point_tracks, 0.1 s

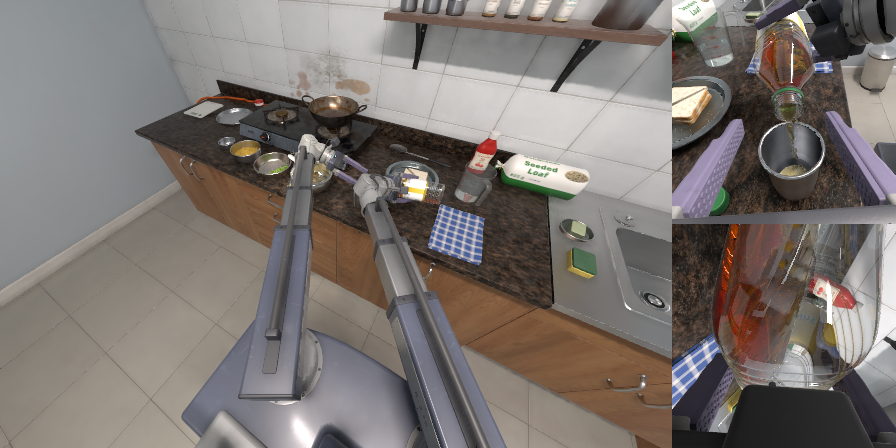R 284 -132 836, 80 -6 59, 15 -94 -30, 74. L 100 -182 875, 86 49 11, -33 72 -61, 80. Camera 1564, 0 -64 -77
0: (389.9, 186.6, 0.765)
1: (407.9, 200.0, 0.851)
2: (414.4, 175.1, 0.822)
10: (334.0, 160.3, 0.862)
11: (357.1, 184.2, 0.845)
12: (363.8, 168.9, 0.906)

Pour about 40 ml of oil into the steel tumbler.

0: (389.6, 186.8, 0.765)
1: (408.1, 199.7, 0.849)
2: (414.1, 175.5, 0.822)
10: (334.1, 160.2, 0.861)
11: (357.2, 184.2, 0.845)
12: (363.9, 168.9, 0.905)
